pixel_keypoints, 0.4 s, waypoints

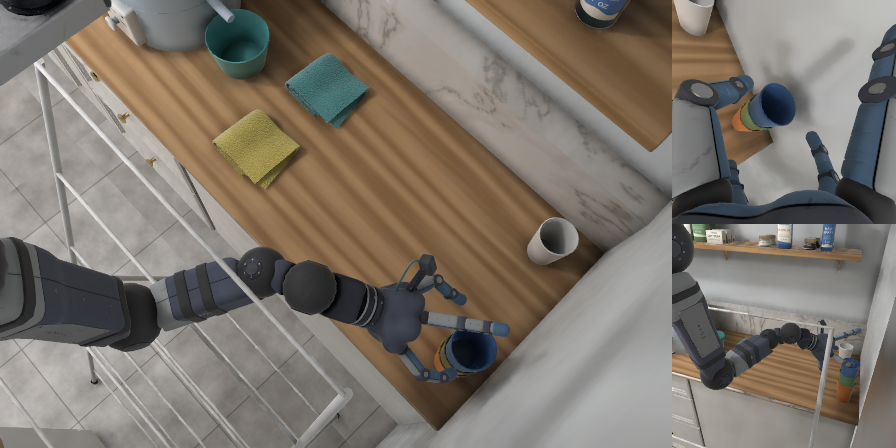R 176 167 922, 84 33 43, -20 93 -32, 94, tips 0 -55 146, 113 0 131, 0 55 147, -114 0 129. Base. Camera 1150, 2 -33 -94

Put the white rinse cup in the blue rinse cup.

R580563486659540462648658459t500500500i503500497m500500500r500500501
